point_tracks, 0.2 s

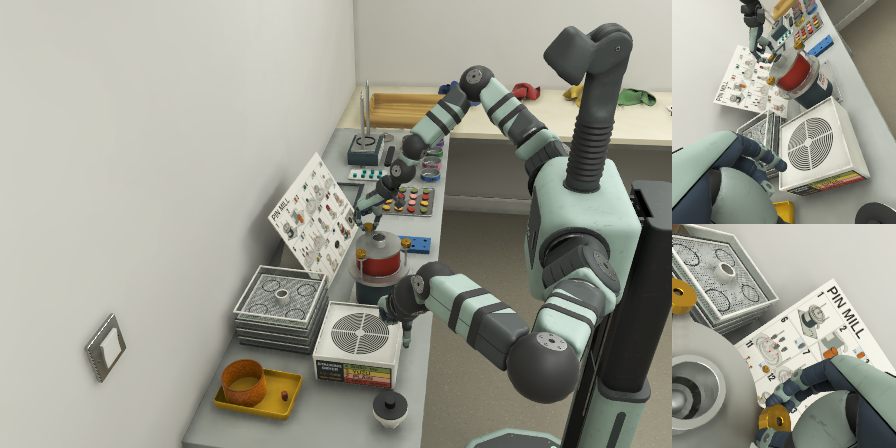R 92 7 1631, 6 83 55, -99 -3 16, 17, tips 11 24 104, 20 51 105, 5 55 105, -9 37 47. L 127 216 1161, 5 83 55, 31 51 -80, 41, tips 13 -2 104, 12 -76 106, 5 -37 63, -8 -34 56. Base. Camera 1118, -5 -83 -55
0: (366.0, 189.0, 1.565)
1: (373.8, 225.5, 1.629)
2: (360.8, 225.1, 1.634)
3: (0.011, 0.024, 0.104)
4: (0.020, 0.051, 0.105)
5: (0.005, 0.055, 0.105)
6: (-0.009, 0.037, 0.047)
10: (397.8, 283.5, 1.095)
11: (403.4, 339.3, 1.136)
12: (391.6, 319.5, 1.185)
13: (0.013, -0.002, 0.104)
14: (0.012, -0.076, 0.106)
15: (0.005, -0.037, 0.063)
16: (-0.008, -0.034, 0.056)
base: (0.000, 0.000, 0.000)

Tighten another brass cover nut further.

0: (365.7, 189.2, 1.568)
1: (370.6, 226.2, 1.629)
2: (363.7, 224.4, 1.639)
3: (0.014, 0.049, 0.094)
4: (0.018, 0.039, 0.100)
5: (0.004, 0.043, 0.100)
10: (397.7, 283.5, 1.095)
11: (403.3, 339.3, 1.136)
12: (391.4, 319.5, 1.185)
14: (0.013, -0.075, 0.106)
16: (-0.008, -0.034, 0.055)
base: (0.000, 0.000, -0.001)
